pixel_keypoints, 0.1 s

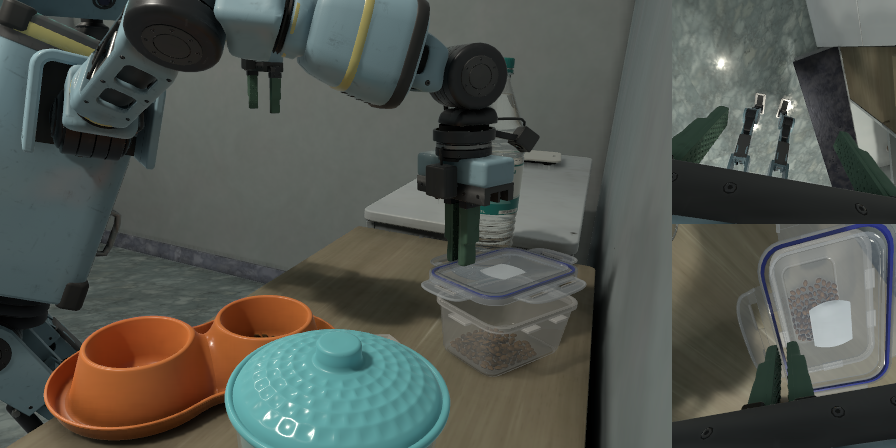R 153 36 634, 5 96 28, 53 21 -82, 8. L -162 -265 1156, -3 95 30, 51 27 -82, 110. Camera 329, 3 -95 -30

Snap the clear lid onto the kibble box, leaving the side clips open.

R620419509616558501628564512 L426238500
